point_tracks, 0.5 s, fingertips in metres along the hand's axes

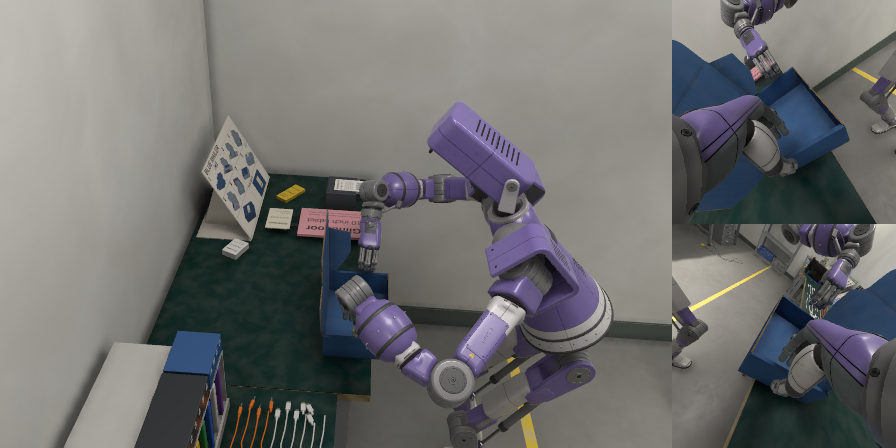R 108 120 1886, -6 86 51, -10 51 -86, 32, tips 15 23 125, 21 70 125, 4 70 125, -13 71 121. L 52 266 1625, -5 82 56, -4 56 -83, 42, tips 15 -19 124, 21 -75 125, 4 -77 126, -13 -75 122. Base. Camera 2065, 4 -81 -58
0: (373.9, 229.0, 1.824)
1: (370.7, 257.7, 1.908)
2: (369.7, 267.2, 1.864)
3 thumb: (0.015, 0.023, 0.125)
4 index: (0.021, 0.070, 0.125)
5 middle: (0.004, 0.070, 0.125)
6 ring: (-0.013, 0.071, 0.121)
10: (357.8, 289.2, 1.558)
11: (354.5, 332.4, 1.600)
12: (354.7, 315.9, 1.651)
13 thumb: (0.015, -0.019, 0.124)
14 index: (0.021, -0.075, 0.125)
15 middle: (0.004, -0.077, 0.126)
16 ring: (-0.013, -0.075, 0.122)
base: (0.000, 0.000, 0.000)

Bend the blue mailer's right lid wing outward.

0: (379.9, 231.5, 1.852)
1: (376.3, 263.7, 1.921)
2: (373.9, 270.8, 1.874)
3 thumb: (0.015, 0.024, 0.125)
4 index: (0.021, 0.071, 0.126)
5 middle: (0.004, 0.071, 0.126)
10: (362.2, 236.0, 1.610)
11: (359.4, 279.0, 1.653)
12: (357.9, 264.4, 1.704)
13 thumb: (0.015, -0.018, 0.124)
14 index: (0.021, -0.076, 0.126)
15 middle: (0.004, -0.076, 0.125)
